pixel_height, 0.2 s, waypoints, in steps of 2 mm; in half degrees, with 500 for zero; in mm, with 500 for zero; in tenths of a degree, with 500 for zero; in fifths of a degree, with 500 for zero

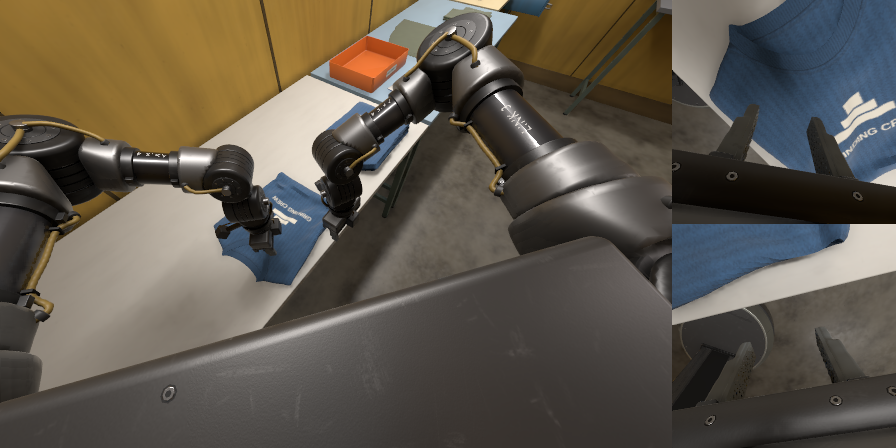R 20 590 325, 4 100 6, 59 -7 81, 64. L -185 592 278, 1 100 4, -12 -4 99, 52. Base. Head -15 60. Camera 1492, 0 87 50, 100 0 0

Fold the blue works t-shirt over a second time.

R342227451500500500500 L269250448498482500500 B500500500
